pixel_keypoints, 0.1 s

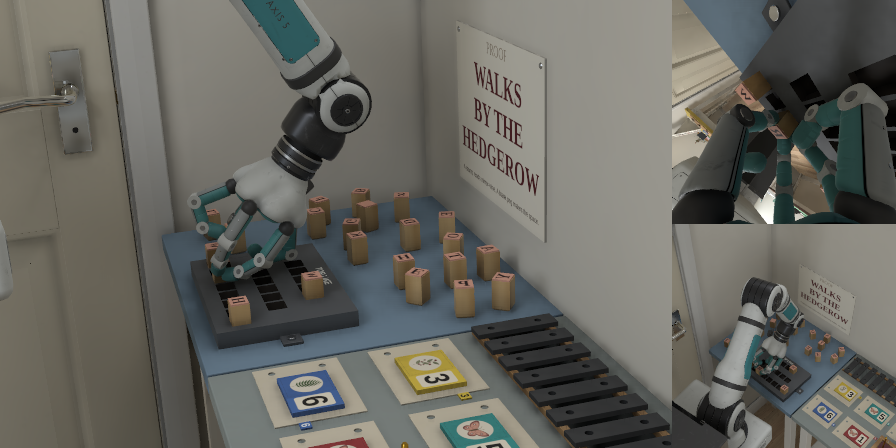R -139 50 1403, -56 80 22, 21 39 -90, 16, tips 0 -23 147, 26 -9 108, 7 10 147, -7 10 147, -26 -8 108. Camera 559, -6 -94 -34

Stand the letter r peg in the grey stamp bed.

R440443500387548501390568499t500492500i500500500m503504500r496506500l500500500
